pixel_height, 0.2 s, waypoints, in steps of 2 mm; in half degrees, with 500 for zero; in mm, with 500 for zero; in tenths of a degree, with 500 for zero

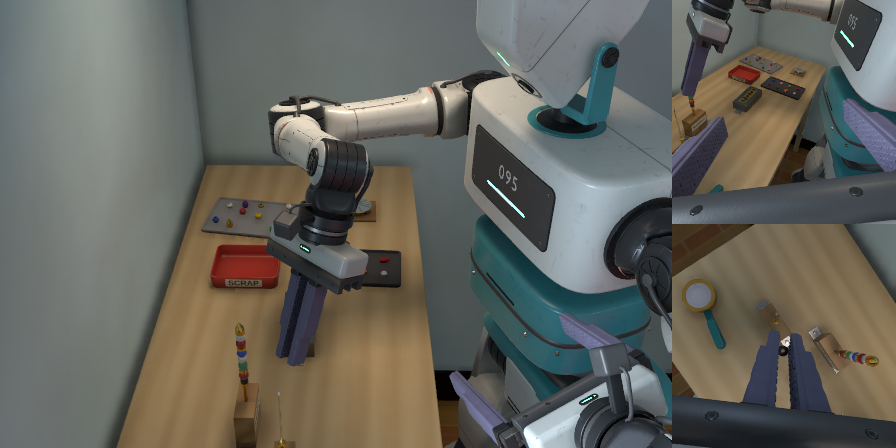R -62 721 783, -24 94 -25, -72 -1 69, 11. L 193 600 643, -27 32 91, 89 -29 36, 128. Base. Camera 1780, 0 55 83, 100 1 0

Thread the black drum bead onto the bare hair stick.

R292359529499500500496 L516355590500500500500 B500500500
